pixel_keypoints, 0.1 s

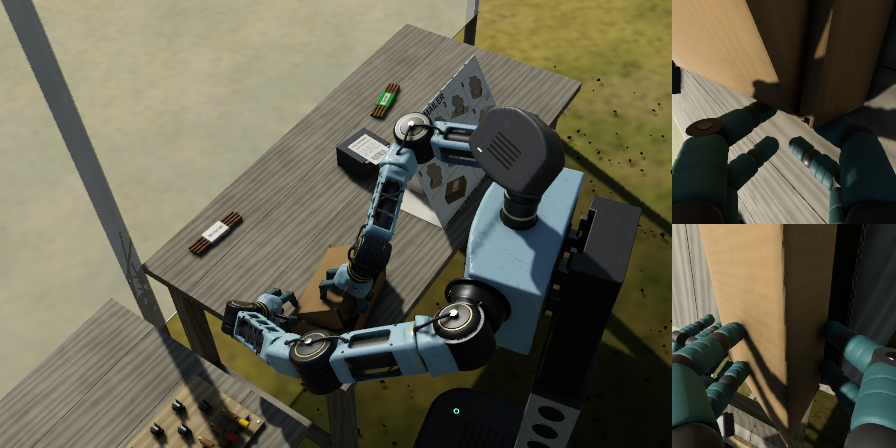R 13 175 1685, -29 51 81, 87 50 -1, 59, tips 19 -38 131, 19 37 132, -19 38 131, -19 -38 131. L -120 207 1765, 42 0 91, -16 98 7, 8, tips 19 12 132, 19 -13 131, -19 -12 131, -19 12 131. Base. Camera 1495, -6 -66 -75

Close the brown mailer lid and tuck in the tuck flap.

R525582506494604505520628506t500500500i500498499m500499500r500499500 L426632500450635500452613500t500501499i500500499m500500500r500500500 B500500500
